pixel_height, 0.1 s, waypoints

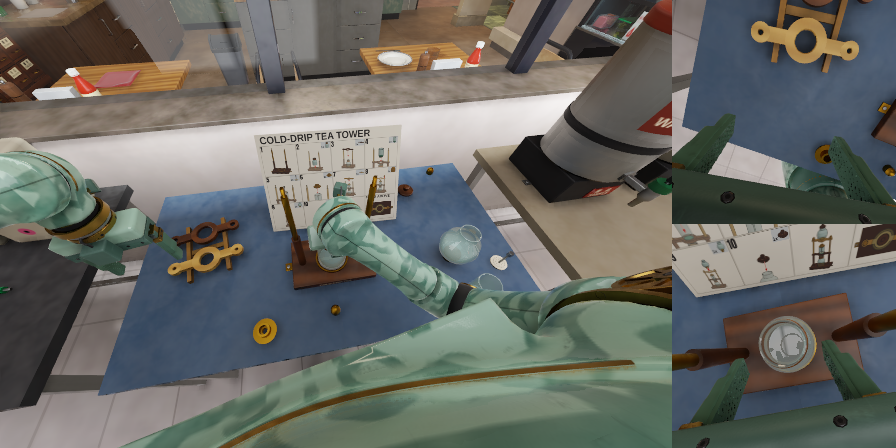R -8 474 278, -9 90 42, 98 1 19, 75. L -371 406 190, 0 100 0, 95 0 33, 95. Base. Camera 637, 0 83 56, 100 0 0

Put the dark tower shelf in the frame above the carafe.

R340251153493494498500 L147259232500500500500 B500500500
